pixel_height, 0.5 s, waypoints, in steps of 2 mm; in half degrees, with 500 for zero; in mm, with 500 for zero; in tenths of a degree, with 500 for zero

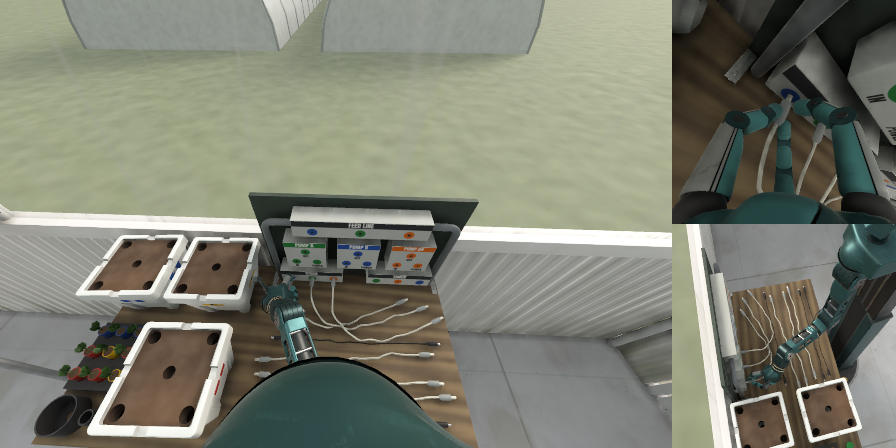R -171 781 407, 9 63 77, 97 -23 8, 17, tips 0 -11 154, 19 11 152, -16 9 154. Base. Camera 1623, 0 74 67, 100 0 0

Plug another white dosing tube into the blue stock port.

R288282422500500500485t500511495i500500500m515491492 B500500500
